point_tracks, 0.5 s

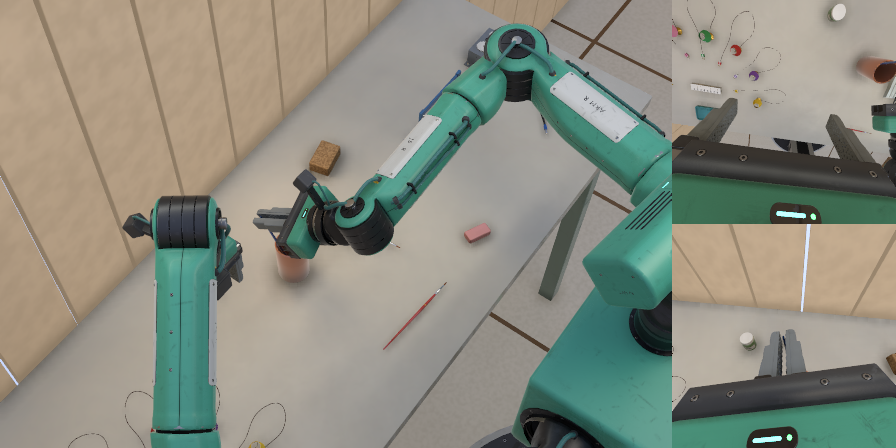R -118 -8 1627, -77 -4 63, 38 -83 41, 6. L -182 112 1412, 2 54 84, 61 -67 42, 110. Camera 1533, -2 -54 -84
0: (318.8, 221.4, 1.550)
1: (259.5, 224.9, 1.621)
2: (266.1, 211.7, 1.632)
10: (195.2, 259.0, 1.311)
11: (236.6, 270.2, 1.440)
12: (175.8, 335.2, 1.385)

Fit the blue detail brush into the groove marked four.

0: (319.4, 221.3, 1.549)
1: (260.6, 224.1, 1.621)
2: (266.4, 212.4, 1.630)
10: (195.2, 259.1, 1.311)
11: (236.6, 270.3, 1.440)
12: (175.8, 335.3, 1.385)
